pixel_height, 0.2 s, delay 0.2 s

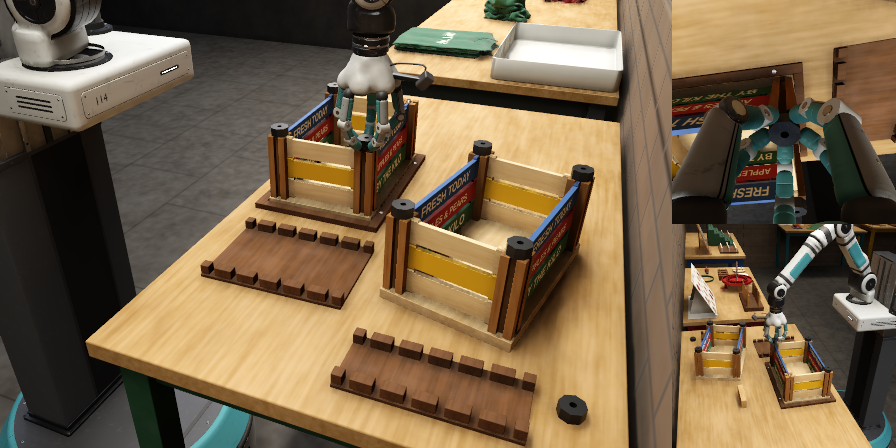R 55 395 959, -1 100 0, -99 -1 -12, 30, tips 0 -22 146, 21 -7 146, 15 19 146, -12 19 146, -21 -6 146. Base. Camera 558, 0 51 86, 100 0 0

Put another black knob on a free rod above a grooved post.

R366138162500500500509t500495500i504499500m503503500r497503500l496499500 B500500500
